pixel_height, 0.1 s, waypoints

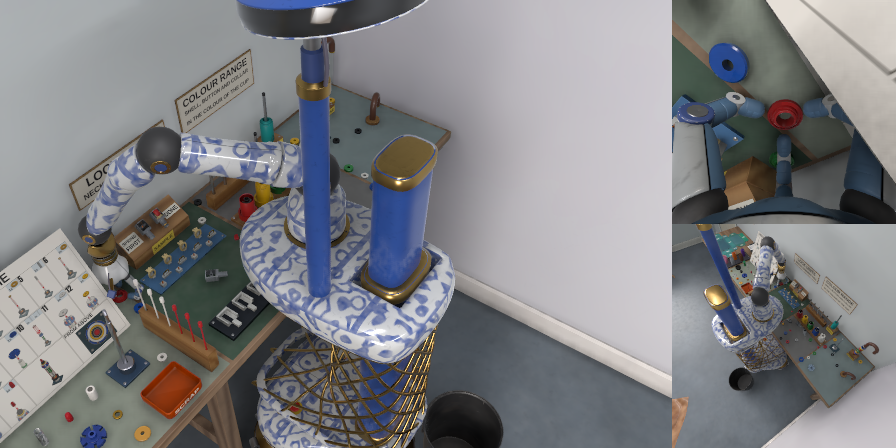R -562 1372 1065, 0 100 0, -97 0 23, 47, tips 0 -31 132, 27 16 133, -27 16 133. Base. Camera 1376, 0 72 69, 100 0 0

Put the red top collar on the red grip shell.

R120296000500500501499t500500500i500500500m500500500
